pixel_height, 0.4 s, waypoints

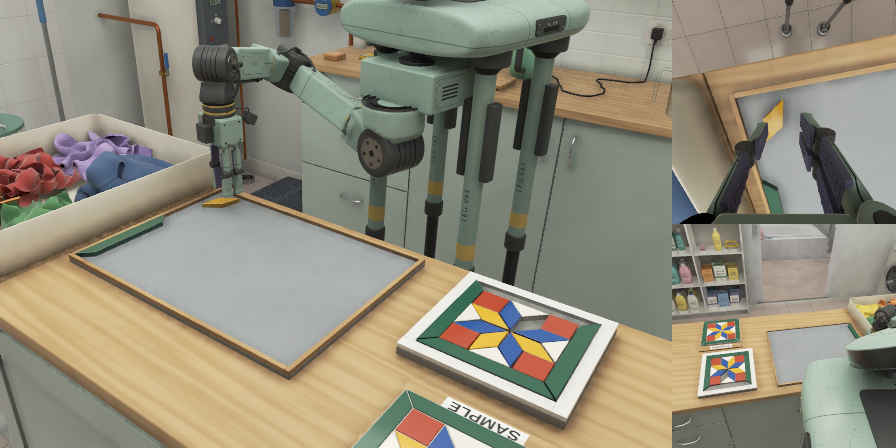R -225 513 1175, 1 100 -1, 68 -1 -73, 40. Base. Camera 576, 1 46 89, 100 -1 0

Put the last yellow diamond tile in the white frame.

R219184055500500501500 B500500500
